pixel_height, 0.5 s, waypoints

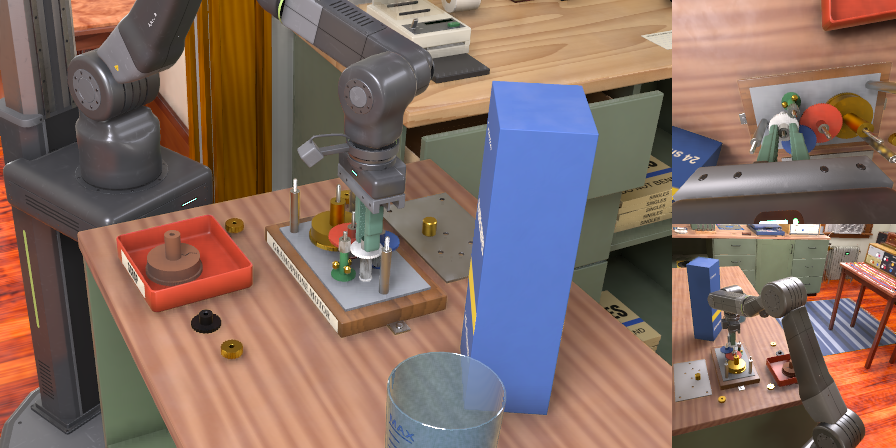R 68 752 1191, 0 100 0, -41 0 91, 15. Base. Camera 850, 2 52 85, 100 -3 0

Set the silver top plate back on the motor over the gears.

R367229110500500500515
